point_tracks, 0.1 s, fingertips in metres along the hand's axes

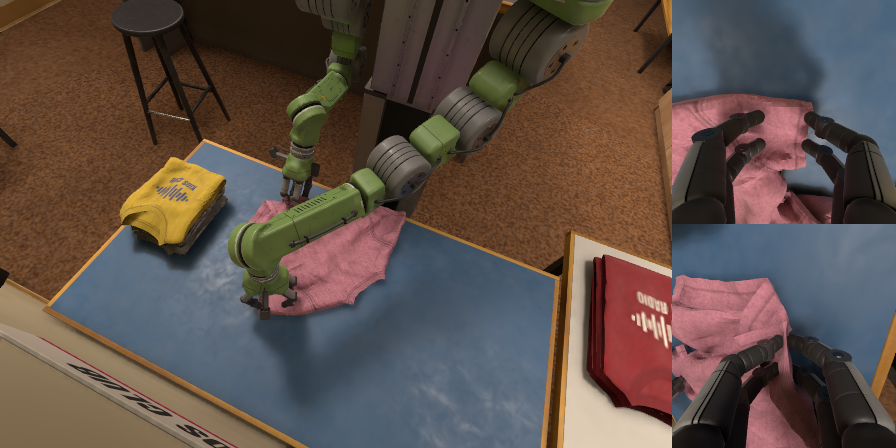R -115 -64 935, -19 76 62, 36 -54 76, 0, tips 18 -6 148, 18 10 147, -18 6 148, -18 -10 147. L -151 170 787, -6 53 85, -100 3 -9, 43, tips 18 30 147, 18 -30 147, -18 -30 147, -18 30 146. Base. Camera 1615, 6 -53 -85
0: (299.2, 162.7, 0.860)
1: (292.1, 201.9, 0.927)
2: (295.4, 198.4, 0.943)
3 thumb: (0.018, -0.006, 0.148)
4 index: (0.018, 0.010, 0.147)
5 middle: (-0.018, 0.006, 0.148)
6 ring: (-0.018, -0.010, 0.147)
10: (264.9, 275.3, 0.685)
11: (257.1, 296.3, 0.784)
12: (284.4, 295.0, 0.790)
13 thumb: (0.018, 0.030, 0.147)
14 index: (0.018, -0.030, 0.147)
15 middle: (-0.018, -0.030, 0.147)
16 ring: (-0.018, 0.030, 0.146)
base: (0.000, 0.000, 0.000)

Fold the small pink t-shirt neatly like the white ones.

0: (299.2, 162.7, 0.861)
1: (292.1, 201.9, 0.928)
2: (295.4, 198.4, 0.943)
3 thumb: (0.018, 0.024, 0.129)
4 index: (0.018, -0.032, 0.120)
5 middle: (-0.018, -0.034, 0.119)
6 ring: (-0.018, 0.028, 0.121)
10: (266.2, 276.3, 0.694)
11: (258.4, 297.2, 0.792)
12: (285.3, 295.8, 0.798)
13 thumb: (0.018, 0.029, 0.147)
